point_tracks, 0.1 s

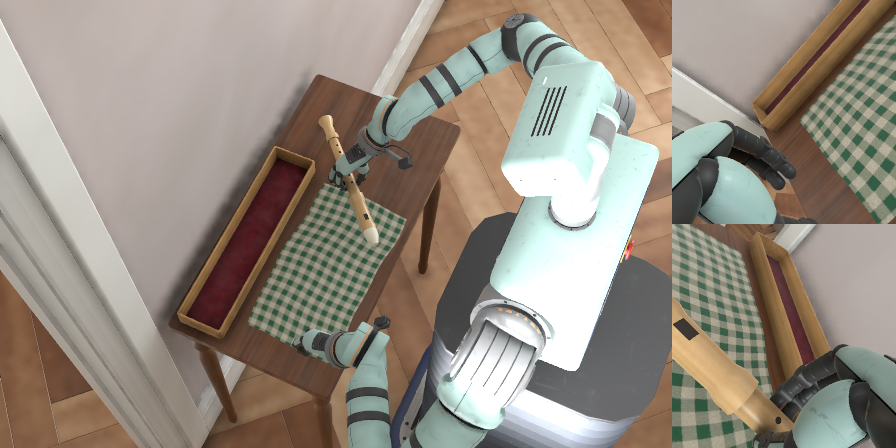R 31 -85 1994, 4 48 88, -95 28 -11, 19, tips 13 23 105, 18 54 106, 4 55 105. L -31 245 1796, 0 46 89, 90 39 -20, 35, tips 12 -15 104, 18 -63 106, 4 -63 106. Base. Camera 1797, -2 -47 -88
0: (348.4, 151.3, 1.889)
1: (358.5, 180.0, 1.997)
2: (341.0, 185.1, 1.992)
3: (0.013, 0.023, 0.105)
4: (0.018, 0.054, 0.106)
5: (0.004, 0.055, 0.105)
10: (317.3, 329.9, 1.690)
11: (331.4, 359.0, 1.791)
12: (305.3, 346.8, 1.802)
13: (0.012, -0.015, 0.104)
14: (0.018, -0.063, 0.106)
15: (0.004, -0.063, 0.106)
base: (0.000, 0.000, 0.000)

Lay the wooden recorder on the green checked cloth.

0: (342.8, 168.6, 1.870)
1: (349.7, 198.2, 1.976)
2: (338.4, 199.7, 1.975)
3: (0.014, 0.035, 0.102)
4: (0.017, 0.044, 0.103)
5: (0.004, 0.052, 0.104)
10: (317.5, 329.8, 1.690)
11: (331.5, 358.9, 1.791)
12: (305.5, 346.8, 1.802)
13: (0.012, -0.015, 0.105)
15: (0.004, -0.062, 0.105)
